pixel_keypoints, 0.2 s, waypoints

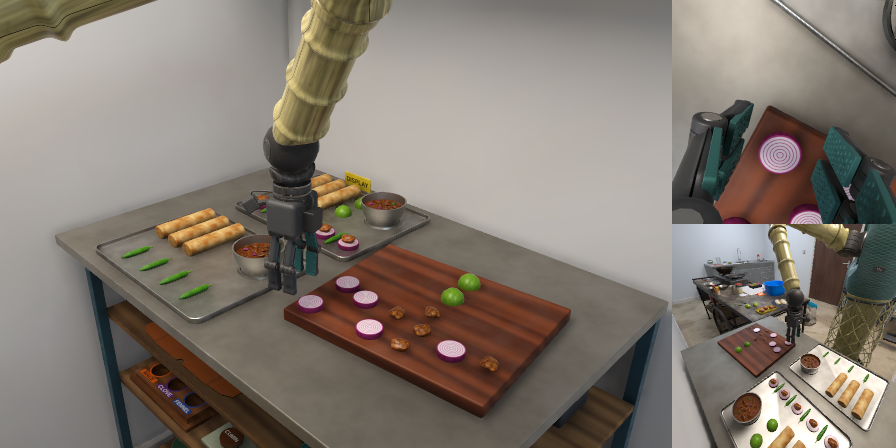R -73 85 1101, -1 90 43, 47 -38 80, 61. Base. Camera 639, 0 -90 -43

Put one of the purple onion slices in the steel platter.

R470491498455599502486571494 B500500499
